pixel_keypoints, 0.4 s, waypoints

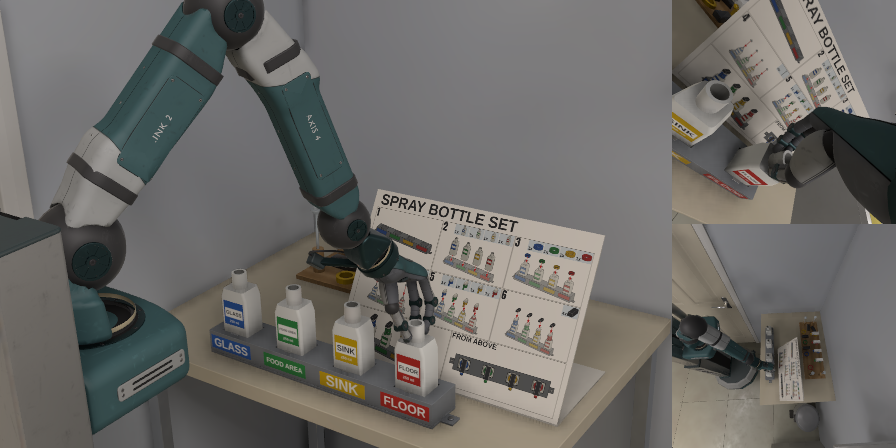R 120 161 1578, 21 95 21, 67 -30 68, 16, tips 13 28 124, 23 56 124, 6 62 125. Base. Camera 889, -4 -93 -38

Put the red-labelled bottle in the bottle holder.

R561547500565667496586648504t500489500i500515501m501512500 B500500500
